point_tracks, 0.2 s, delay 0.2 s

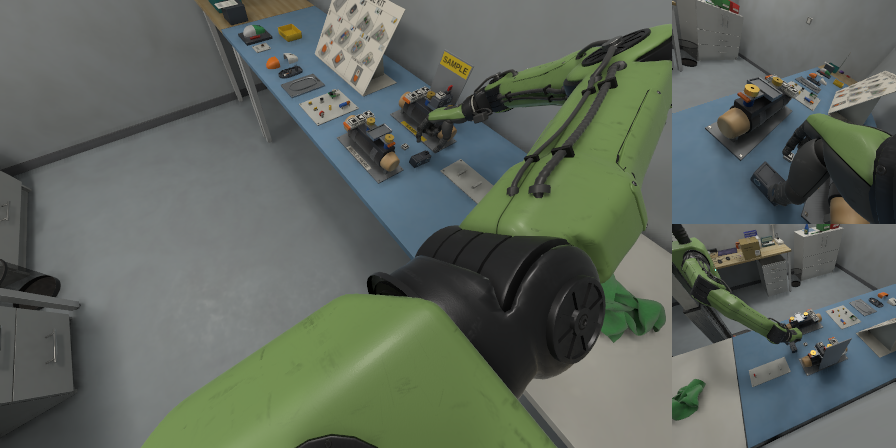R 295 -258 720, -11 57 82, -71 -62 33, 31, tips 15 15 125, 15 78 125, 7 44 74, -10 40 66. Base. Camera 596, 0 -48 -88
0: (446.0, 105.4, 0.621)
1: (433.7, 146.5, 0.711)
2: (420.2, 138.7, 0.728)
3: (0.015, 0.015, 0.125)
4: (0.015, 0.078, 0.125)
5: (0.007, 0.044, 0.074)
6: (-0.010, 0.040, 0.066)
base: (0.000, 0.000, 0.000)

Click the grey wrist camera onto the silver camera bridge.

0: (441.8, 112.2, 0.642)
1: (429.8, 151.1, 0.733)
2: (418.2, 142.5, 0.752)
3: (0.015, 0.015, 0.124)
4: (0.015, 0.077, 0.125)
